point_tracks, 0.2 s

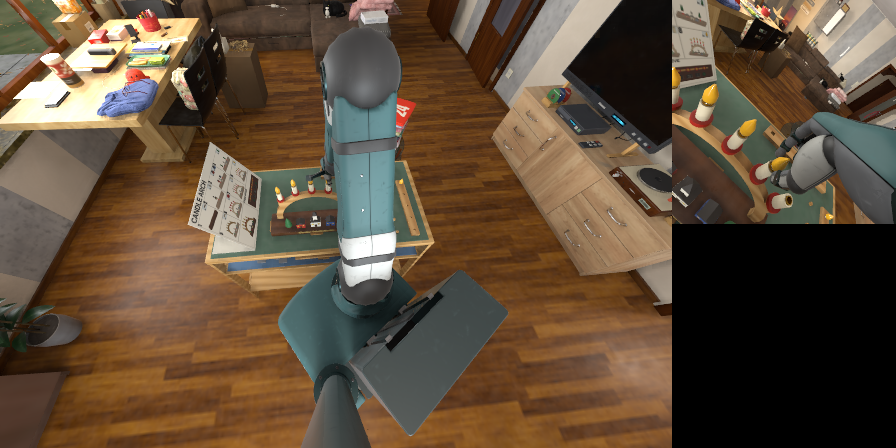R -32 -170 873, 0 49 87, -17 -86 49, 9, tips 10 30 124, 20 63 125, 7 45 71. Base. Camera 1709, 0 -50 -87
0: (325.6, 156.0, 0.768)
1: (327.3, 182.1, 0.866)
2: (326.2, 176.5, 0.879)
3: (0.010, 0.030, 0.124)
4: (0.020, 0.063, 0.125)
5: (0.007, 0.045, 0.071)
base: (0.000, 0.000, 0.000)

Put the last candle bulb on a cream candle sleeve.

0: (325.6, 155.8, 0.767)
1: (327.3, 182.2, 0.864)
2: (326.1, 176.0, 0.879)
3: (0.015, 0.027, 0.124)
4: (0.015, 0.066, 0.125)
5: (0.007, 0.044, 0.074)
